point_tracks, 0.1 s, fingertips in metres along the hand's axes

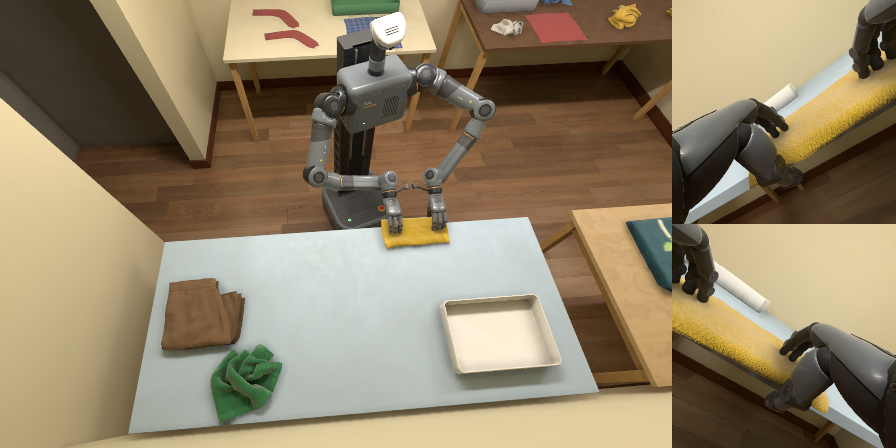R 279 12 1491, 9 86 50, 4 50 -87, 64, tips 17 7 124, 27 87 125, 6 87 124, -16 87 121. L 450 -3 1497, 2 87 50, -10 -50 86, 64, tips 17 -7 124, 27 -87 125, 6 -87 125, -16 -87 121. Base. Camera 1329, 0 -47 -88
0: (395.0, 202.5, 1.432)
1: (393.1, 221.1, 1.528)
2: (396.7, 230.2, 1.455)
3 thumb: (0.017, 0.007, 0.124)
4 index: (0.027, 0.087, 0.125)
5 middle: (0.006, 0.087, 0.124)
6 ring: (-0.016, 0.087, 0.121)
10: (434.8, 199.1, 1.437)
11: (428.2, 217.9, 1.533)
12: (434.6, 226.8, 1.461)
13 thumb: (0.017, -0.007, 0.124)
14 index: (0.027, -0.087, 0.125)
15 middle: (0.006, -0.087, 0.125)
16 ring: (-0.016, -0.087, 0.121)
base: (0.000, 0.000, 0.000)

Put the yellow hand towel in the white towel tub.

0: (395.0, 202.7, 1.433)
1: (393.1, 221.3, 1.529)
2: (396.6, 230.4, 1.456)
5 middle: (0.006, 0.087, 0.125)
10: (434.7, 199.3, 1.438)
11: (428.1, 218.1, 1.535)
12: (434.5, 226.9, 1.463)
15 middle: (0.006, -0.086, 0.125)
